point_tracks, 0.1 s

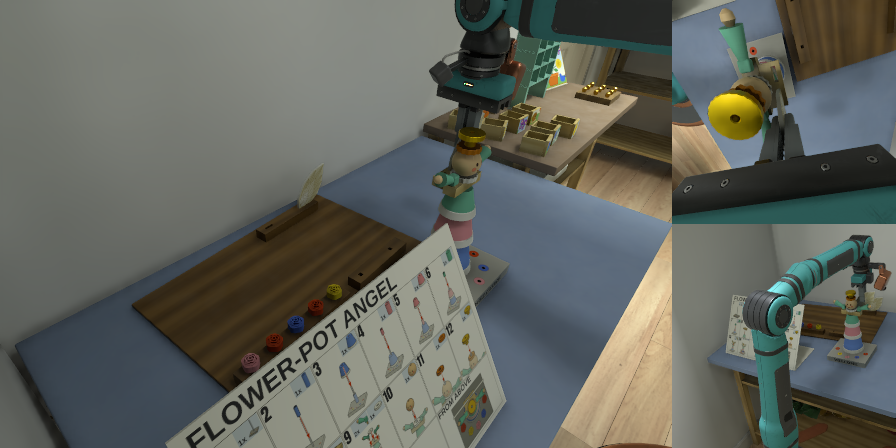R 225 -145 757, -1 80 60, -72 -42 55, 4. Base. Camera 586, 1 -81 -58
0: (477.0, 71.4, 0.686)
1: (469.1, 142.8, 0.751)
2: (457.0, 138.5, 0.764)
base: (0.000, 0.000, 0.000)

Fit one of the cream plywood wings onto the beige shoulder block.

0: (473.8, 82.6, 0.696)
1: (466.3, 151.6, 0.762)
2: (456.4, 148.1, 0.773)
